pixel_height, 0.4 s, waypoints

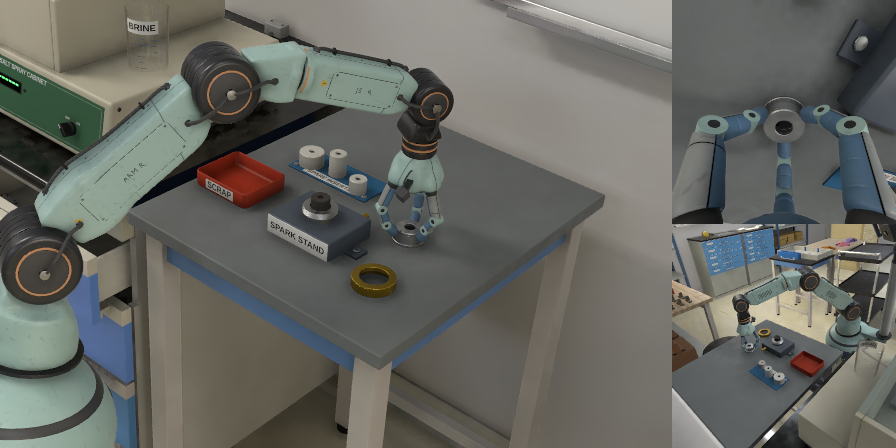R 193 1033 1643, 0 100 0, -66 0 75, 41, tips 0 -28 146, 25 15 146, -24 14 146. Base. Camera 1058, 3 53 85, 100 -6 0

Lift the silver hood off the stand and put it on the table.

R409226025500500500510t500494500i505503500m495503500 B500500500
